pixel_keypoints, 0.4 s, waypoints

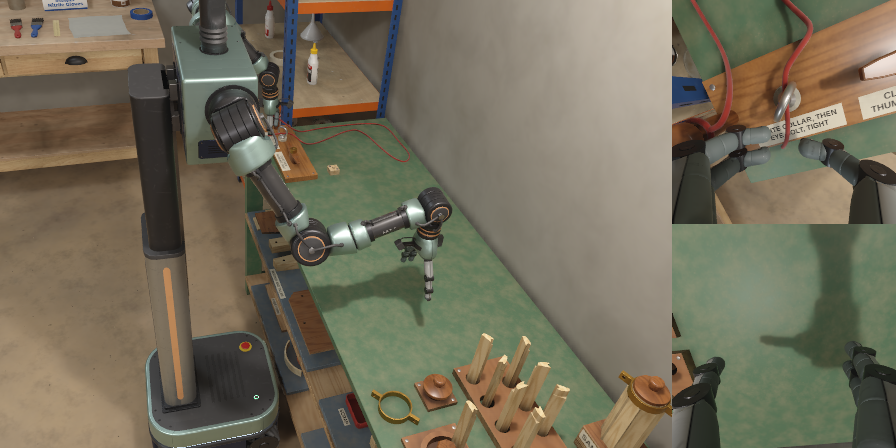R 219 137 1631, -9 78 62, -28 -62 73, 126, tips 0 -75 146, 12 74 147, -12 74 147. L -242 -359 2311, -3 71 71, -6 70 -71, 26, tips 0 23 129, 12 -20 130, -12 -20 130. Base. Camera 1246, 9 -78 -62

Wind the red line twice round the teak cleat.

R588524500t500500500i500500500m500500500 L433318501435365499437352502t500500500i500499500m500500501 B500500500
